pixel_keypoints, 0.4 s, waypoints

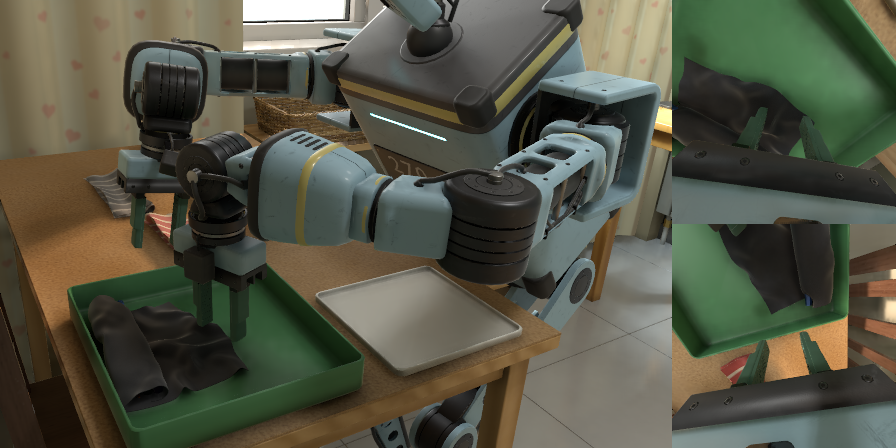R -254 19 947, -17 94 31, -84 3 -54, 44. L -145 125 848, -5 92 40, 83 26 -50, 47. Base. Camera 506, 5 -92 -40

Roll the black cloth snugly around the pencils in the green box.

R329400495344521495300524495 L382518493409654502361638485 B500500500
